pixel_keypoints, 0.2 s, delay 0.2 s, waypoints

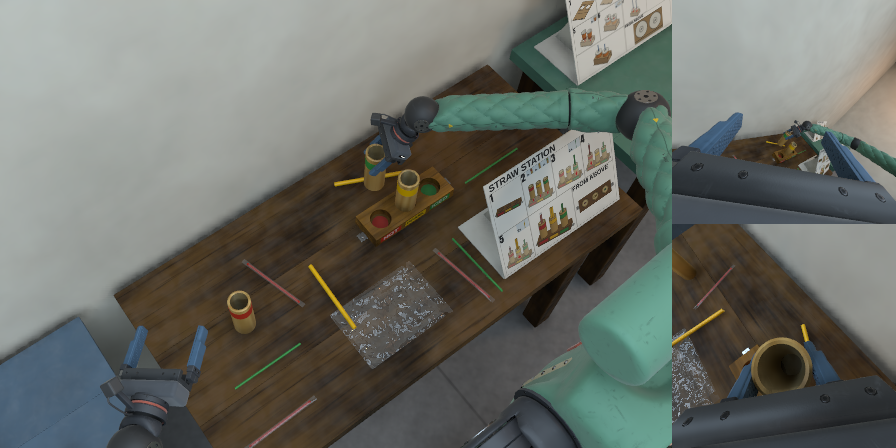R 93 -162 2037, -56 49 67, -18 -86 48, 55. L -283 189 1348, 16 -83 54, 93 -5 -36, 110. Base. Camera 1876, 0 -48 -87

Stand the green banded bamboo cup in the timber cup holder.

R581350508554404509550374507 L315761500368663500304663500 B500500500
